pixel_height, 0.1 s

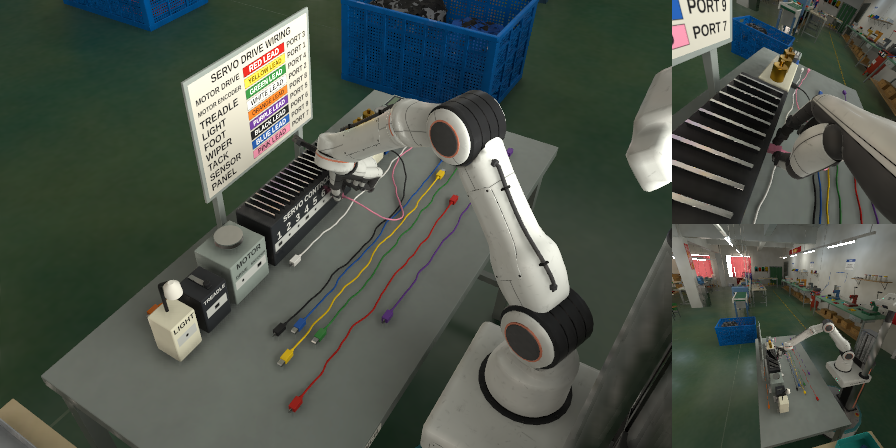R 6 1021 1238, -19 97 14, 59 0 80, 0, tips 23 52 176, 35 80 179, 9 64 89, -14 61 79, -31 60 72. Base. Camera 1095, -1 67 74, 100 1 0

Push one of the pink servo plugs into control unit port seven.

R339192074500500500500t502524491i494469485m500500500r499500500l501500500
